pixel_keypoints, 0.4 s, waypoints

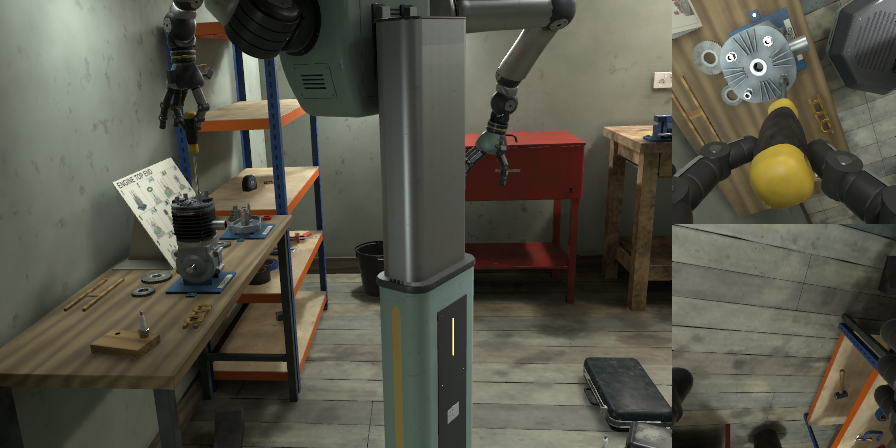R 438 -137 1870, -18 90 39, -97 -11 -21, 117, tips 0 -68 145, 23 67 147, 0 67 147, -23 67 147. L -361 -251 1550, 5 96 27, 83 11 -54, 27, tips 0 22 144, 23 -78 145, 0 -22 146, -23 -78 145. Base. Camera 596, -5 -96 -27

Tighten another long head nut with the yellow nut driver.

R655374500666435500622427499t500499500i500499500m500500500r500499500 L350274500360348502351347497t500501500i500500500m500500501r500500500 B500500499
